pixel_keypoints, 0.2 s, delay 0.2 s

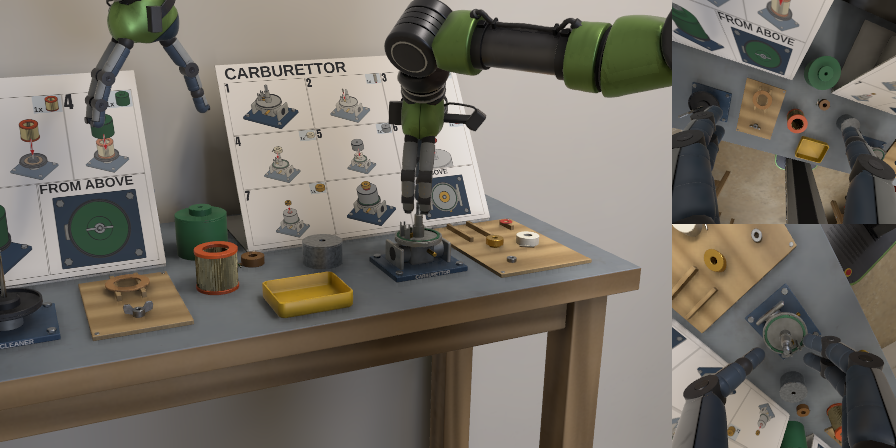R 117 -38 1156, -2 96 29, -19 28 -94, 41, tips 0 -30 145, 12 29 146, -12 29 147. L -244 -152 1079, -1 94 34, 82 -18 54, 126, tips 0 75 145, 12 -74 147, -12 -74 147. Base. Camera 423, -1 -95 -31

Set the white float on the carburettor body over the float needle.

R604298518595417517576424520t500500501i500500500m500500500 L308186500 B500500500
